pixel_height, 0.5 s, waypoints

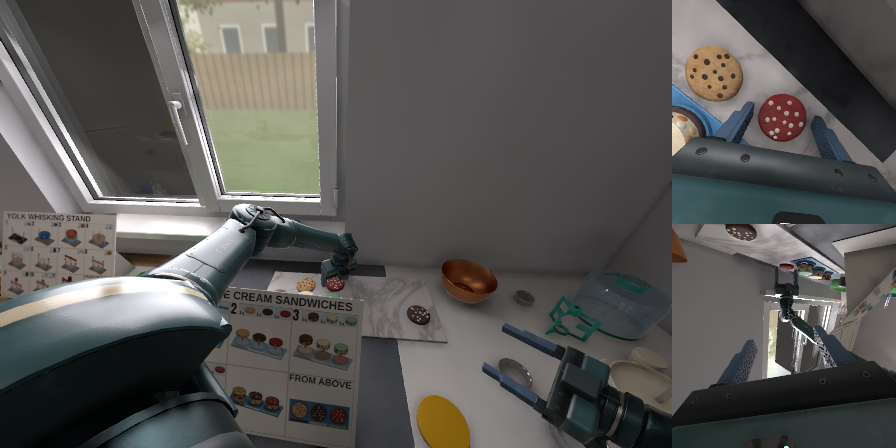R 302 405 241, -63 16 76, -70 30 -65, 80. L -4 582 605, -15 94 31, 90 0 43, 80. Base. Head 39 30. Camera 616, 0 50 87, 100 0 0

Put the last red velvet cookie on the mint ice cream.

R500349212 L334280026500500500494 B500500500 E500500
